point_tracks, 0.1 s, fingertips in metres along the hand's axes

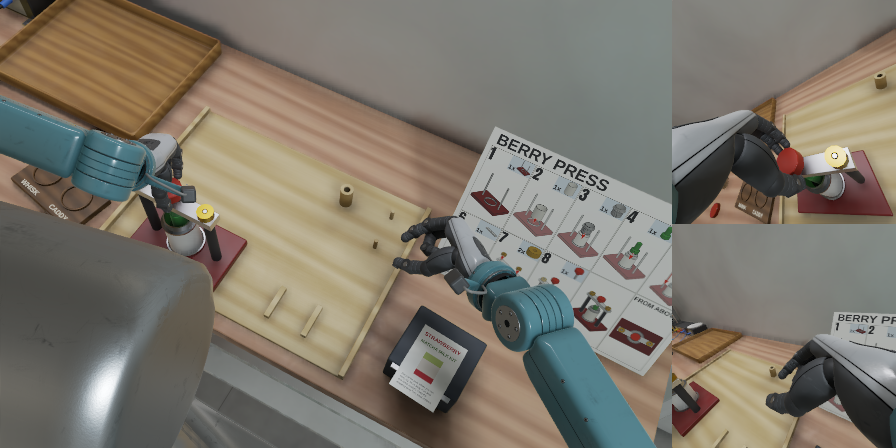R 99 36 843, -74 12 66, 31 -81 50, 15, tips 15 25 125, 15 68 126, 7 44 74. L -254 -55 911, -5 52 85, -3 85 -52, 45, tips 16 -17 125, 21 -77 125, 4 -77 125. Camera 960, 5 -51 -86
0: (481.8, 239.4, 0.764)
1: (401.9, 258.9, 0.834)
2: (408.2, 238.1, 0.852)
3 thumb: (0.015, 0.025, 0.125)
4 index: (0.015, 0.068, 0.126)
5 middle: (0.007, 0.044, 0.074)
10: (151.7, 136.8, 0.809)
11: (165.0, 205.0, 0.894)
12: (172.3, 170.1, 0.928)
13 thumb: (0.016, -0.017, 0.125)
14 index: (0.021, -0.077, 0.125)
15 middle: (0.004, -0.077, 0.125)

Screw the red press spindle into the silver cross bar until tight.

0: (481.8, 239.4, 0.764)
1: (401.8, 258.9, 0.834)
2: (408.1, 238.0, 0.852)
3 thumb: (0.015, 0.026, 0.125)
5 middle: (0.006, 0.044, 0.074)
10: (151.9, 137.0, 0.809)
11: (174.3, 202.0, 0.898)
12: (162.9, 172.4, 0.925)
13 thumb: (0.016, -0.021, 0.125)
14 index: (0.021, -0.074, 0.126)
15 middle: (0.004, -0.072, 0.125)
